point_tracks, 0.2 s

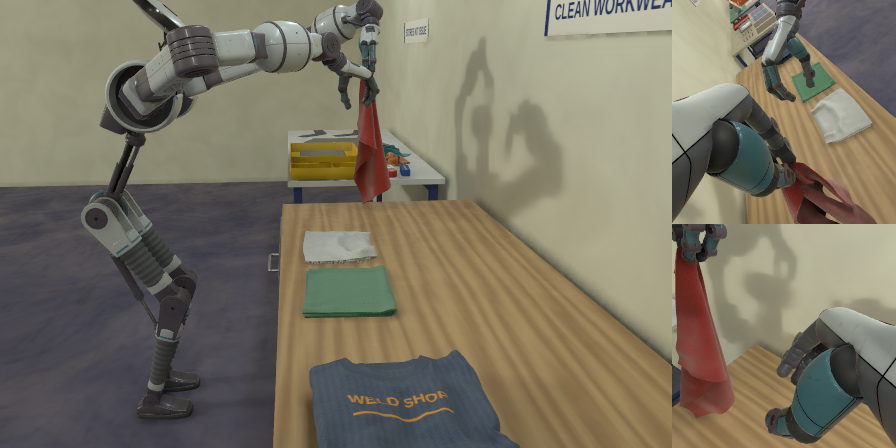R 71 -412 1962, 5 78 62, 93 -26 26, 42, tips 22 27 153, 30 89 155, 6 89 154. L 116 -574 2168, 0 97 26, -7 -26 96, 0, tips 20 -49 154, 30 -69 155, 6 -67 156. Base. Camera 1417, 0 -96 -29
0: (355.1, 67.4, 1.887)
1: (347.6, 103.0, 1.954)
2: (364.4, 99.2, 1.970)
3: (0.022, 0.027, 0.153)
4: (0.030, 0.089, 0.155)
5: (0.006, 0.089, 0.154)
10: (366.5, 35.2, 2.137)
11: (365.8, 69.0, 2.178)
12: (366.5, 69.0, 2.159)
13: (0.020, -0.049, 0.154)
14: (0.030, -0.069, 0.155)
15: (0.006, -0.067, 0.156)
base: (0.000, 0.000, 0.000)

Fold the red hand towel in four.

0: (352.6, 70.0, 1.885)
1: (345.7, 104.9, 1.957)
2: (363.4, 101.5, 1.966)
3: (0.021, 0.027, 0.153)
5: (0.006, 0.090, 0.155)
13: (0.025, -0.078, 0.142)
14: (0.029, -0.052, 0.147)
15: (0.007, -0.055, 0.150)
